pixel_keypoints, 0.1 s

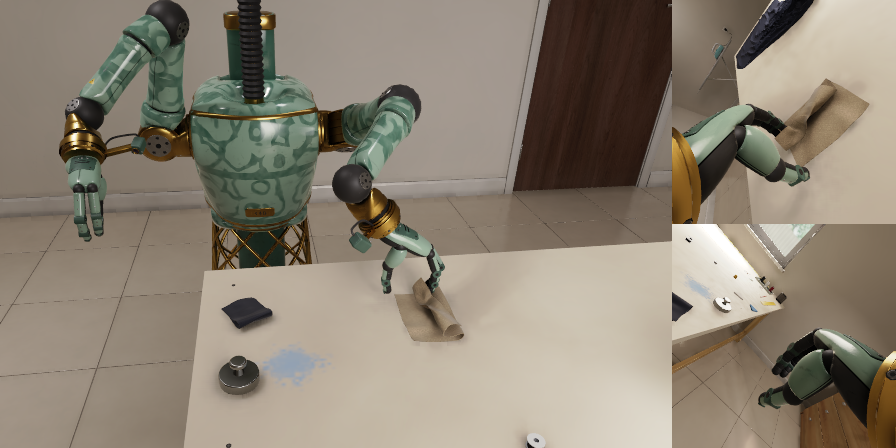R -352 12 780, 6 99 14, 24 13 -96, 25, tips 11 4 105, 17 36 99, 3 46 105. L 116 98 844, -2 87 49, -99 5 -13, 57, tips 13 -4 104, 18 -74 106, 4 -74 105. Camera 505, 2 -88 -47

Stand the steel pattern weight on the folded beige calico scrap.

R250387500263508502257515497t500500500i500500500m500500500 L572494492543595492587592492t500499500i500500500m500500500
